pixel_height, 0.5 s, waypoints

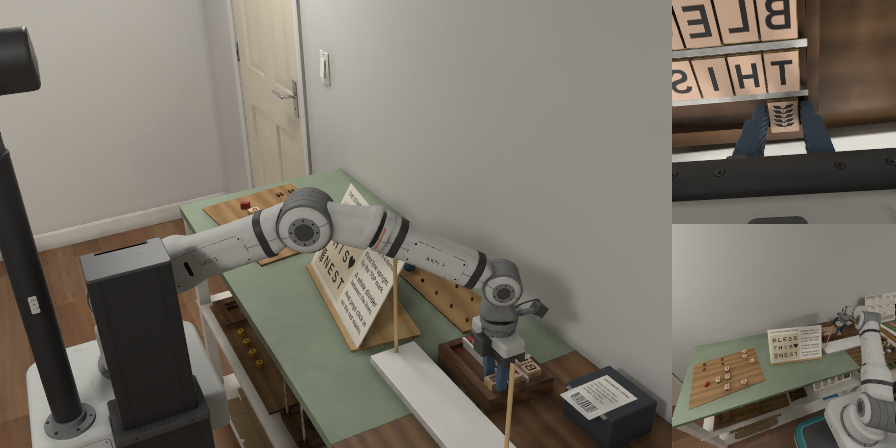R 265 925 1088, 0 100 0, 39 0 -92, 31. Base. Camera 978, -2 46 89, 100 5 0

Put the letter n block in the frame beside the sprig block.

R486363090500498500500
